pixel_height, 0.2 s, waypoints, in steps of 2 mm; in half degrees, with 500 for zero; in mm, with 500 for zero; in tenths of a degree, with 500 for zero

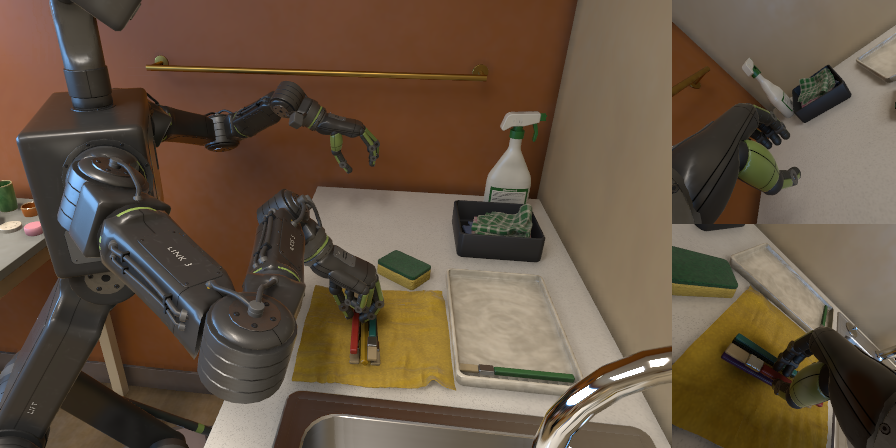R 36 534 701, 6 100 -1, 100 -6 -8, 9, tips 15 36 124, 24 60 125, 6 60 125, -10 42 58, -22 41 52. L 58 416 1112, 35 94 0, -94 35 1, 41, tips 15 -19 124, 21 -75 125, 4 -75 125, -13 -76 122, -28 -77 109. Base. Camera 1483, 0 46 89, 100 0 0

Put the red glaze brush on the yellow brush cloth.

R354313473500501500491t501506498i499497498m500497499r500501500l500501499 L359163533500500500501t500500500i500500500m500500500r500500500l500500500 B500500500
